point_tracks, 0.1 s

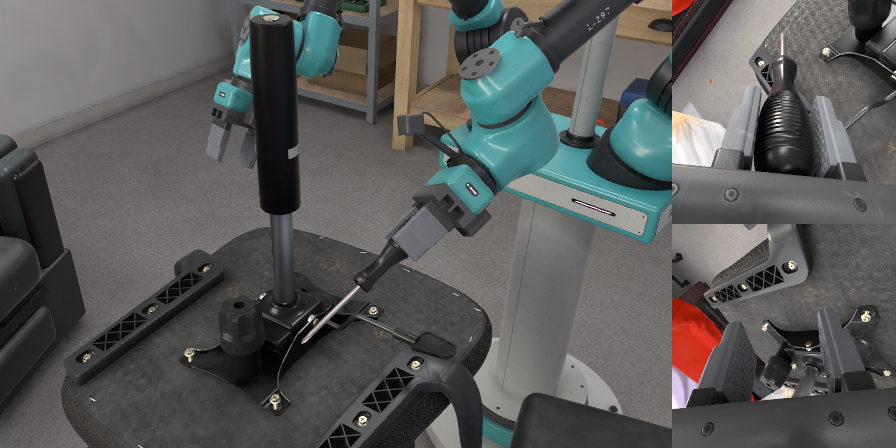R -166 -110 1078, -33 93 17, 73 14 67, 49. L 82 21 796, -72 69 -10, -14 -1 99, 34. Camera 1450, 0 -85 -53
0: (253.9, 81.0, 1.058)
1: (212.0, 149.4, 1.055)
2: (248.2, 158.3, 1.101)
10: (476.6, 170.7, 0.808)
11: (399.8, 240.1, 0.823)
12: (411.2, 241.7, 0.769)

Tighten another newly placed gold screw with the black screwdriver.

0: (253.9, 81.0, 1.058)
1: (212.0, 149.4, 1.056)
2: (248.1, 158.4, 1.101)
10: (461.7, 167.3, 0.806)
11: (393.4, 240.8, 0.791)
12: (403.1, 244.4, 0.773)
